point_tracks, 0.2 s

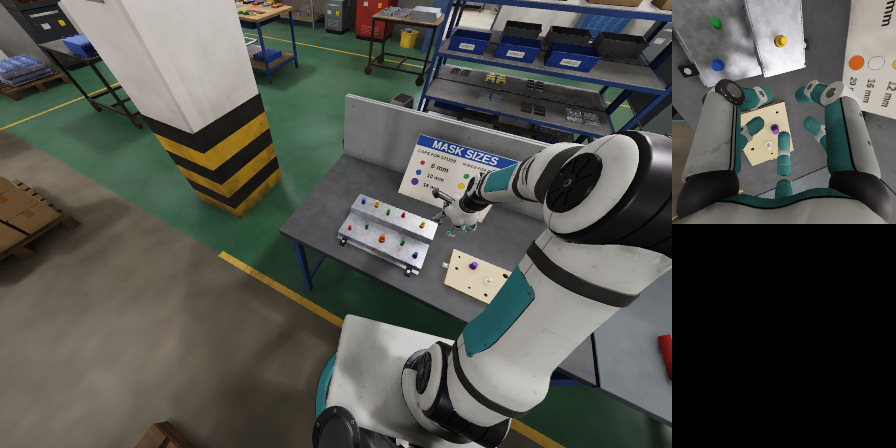R 418 -7 816, 11 34 93, 99 -2 -12, 55, tips 0 -35 146, 33 -11 147, 21 29 147, -21 29 146, -33 -11 147. Base. Camera 866, 0 -59 -81
0: (463.7, 207.7, 0.704)
1: (439.1, 221.2, 0.821)
2: (460.7, 220.7, 0.812)
3: (0.000, -0.035, 0.146)
4: (0.033, -0.011, 0.147)
5: (0.021, 0.029, 0.147)
6: (-0.021, 0.029, 0.146)
7: (-0.033, -0.011, 0.147)
base: (0.000, 0.000, 0.000)

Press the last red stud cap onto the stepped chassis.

0: (476.0, 214.4, 0.682)
1: (449.7, 226.5, 0.800)
2: (472.4, 227.3, 0.788)
4: (0.034, -0.011, 0.147)
5: (0.021, 0.028, 0.147)
7: (-0.034, -0.011, 0.147)
